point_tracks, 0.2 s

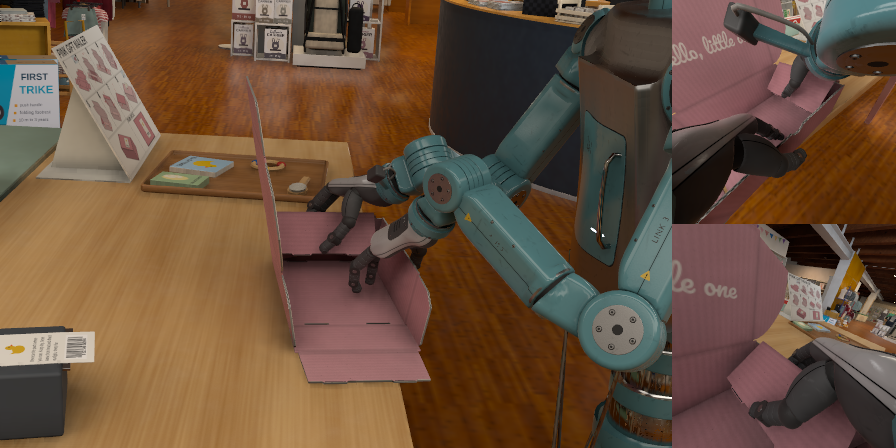R -25 21 1492, -52 84 15, -52 -46 72, 49, tips 30 9 123, 21 77 125, 5 69 125. L 105 82 1379, 24 71 66, 96 -7 -27, 52, tips 39 -47 120, 21 -105 124, 3 -123 121. Base. Camera 1310, 6 -95 -31
0: (358.6, 172.4, 1.473)
1: (330.2, 246.0, 1.467)
2: (308.3, 226.0, 1.517)
3: (0.030, 0.009, 0.123)
4: (0.021, 0.077, 0.125)
5: (0.005, 0.069, 0.125)
10: (390.1, 220.5, 1.300)
11: (430.0, 276.8, 1.370)
12: (382.4, 279.4, 1.389)
13: (0.039, -0.047, 0.120)
14: (0.021, -0.105, 0.124)
15: (0.003, -0.123, 0.121)
base: (0.000, 0.000, 0.000)

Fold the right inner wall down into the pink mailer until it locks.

0: (350.4, 171.9, 1.488)
1: (324.4, 244.5, 1.483)
2: (305.5, 230.1, 1.522)
3: (0.028, 0.019, 0.123)
4: (0.021, 0.072, 0.124)
5: (0.005, 0.066, 0.124)
10: (387.3, 225.6, 1.304)
11: (429.6, 280.3, 1.373)
12: (383.8, 284.7, 1.392)
14: (0.021, -0.105, 0.125)
15: (-0.001, -0.118, 0.123)
base: (0.000, 0.000, -0.001)
